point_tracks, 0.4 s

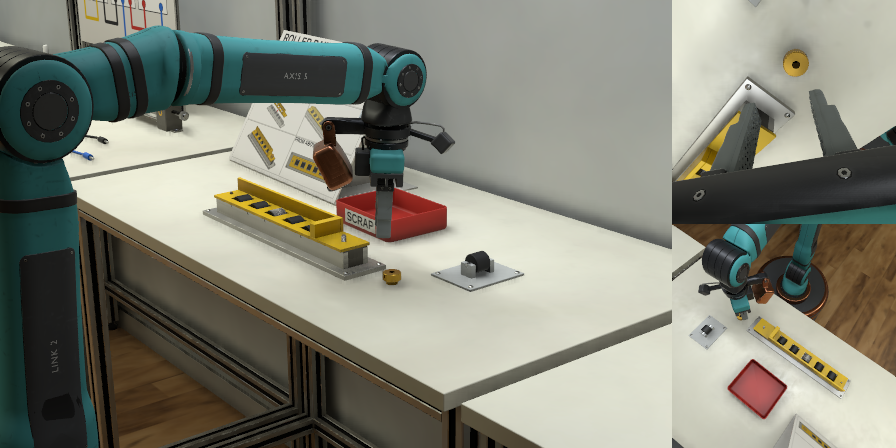R 70 0 1671, -3 95 31, 0 31 -95, 44. Camera 602, -3 -95 -31
0: (385.4, 144.8, 1.634)
1: (381.0, 216.3, 1.702)
2: (382.7, 229.8, 1.641)

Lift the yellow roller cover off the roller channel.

0: (360.5, 123.7, 1.711)
1: (342.7, 186.3, 1.785)
2: (328.8, 193.9, 1.747)
